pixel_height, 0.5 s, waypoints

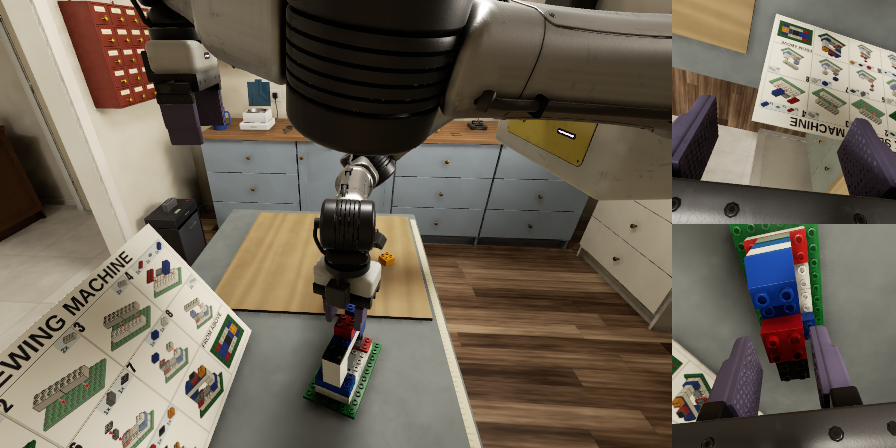R 17 402 394, 0 100 0, 92 0 -39, 40. L -191 107 461, 0 100 0, 3 0 -100, 94. Base. Camera 549, 0 50 87, 100 0 0

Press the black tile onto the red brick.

R339266173501492500504 L199124442 B500500500
